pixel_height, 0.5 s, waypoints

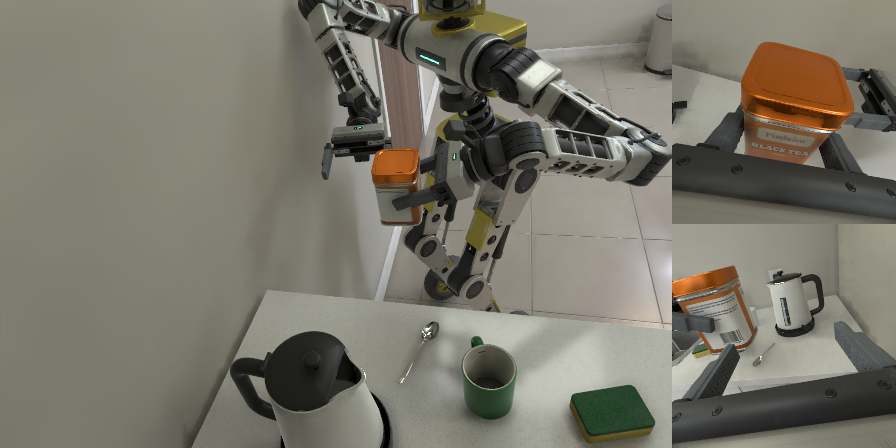R -71 550 791, -15 9 -98, -99 0 15, 110. L 17 526 679, -91 38 20, 21 -1 98, 73. Camera 768, -13 65 75, 98 19 0

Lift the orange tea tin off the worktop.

R354169218 L354149291499495500490
